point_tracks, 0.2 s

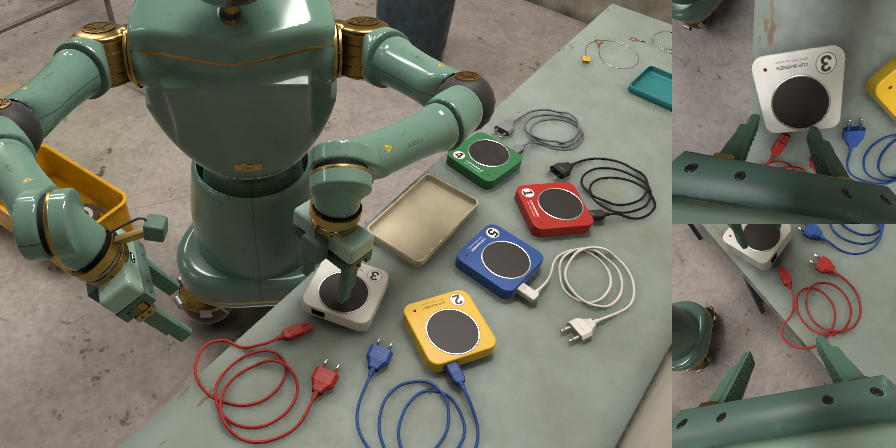R -218 114 841, 49 54 68, 36 59 -72, 80. L -15 83 924, -10 72 69, 73 53 -44, 61. Camera 798, 3 -68 -74
0: (108.4, 262.7, 0.759)
1: (167.4, 282.8, 0.877)
2: (180.3, 333.4, 0.805)
10: (332.9, 221.0, 0.841)
11: (345.2, 294.8, 0.906)
12: (305.8, 263.8, 0.942)

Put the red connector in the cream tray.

0: (107.9, 262.9, 0.759)
1: (167.1, 282.9, 0.877)
2: (180.0, 333.5, 0.805)
10: (318.6, 237.4, 0.826)
11: (322.6, 309.4, 0.892)
12: (297.9, 281.3, 0.924)
